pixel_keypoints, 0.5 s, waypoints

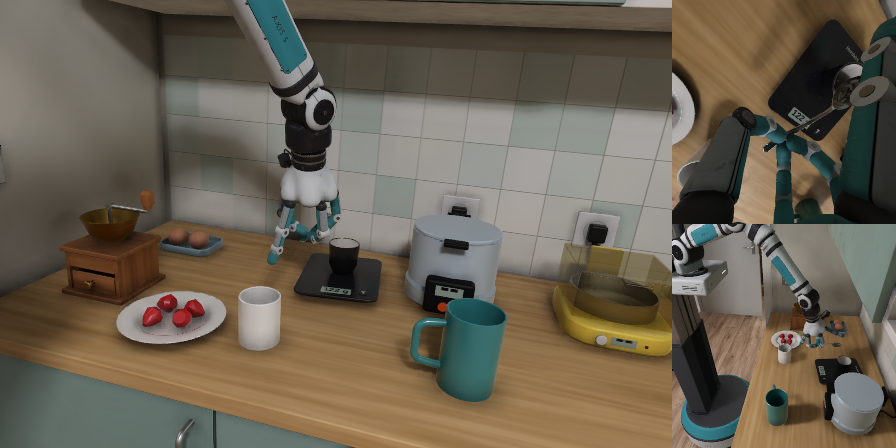R -52 23 873, -3 84 53, 92 24 -32, 5, tips 0 -9 132, 115 -38 127, 6 8 133, -7 9 133, -87 -28 148. Camera 1324, 6 -95 -30

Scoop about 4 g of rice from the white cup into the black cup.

R468435562468514553475520549t500502498i504499495m498497497r502498498l495498497
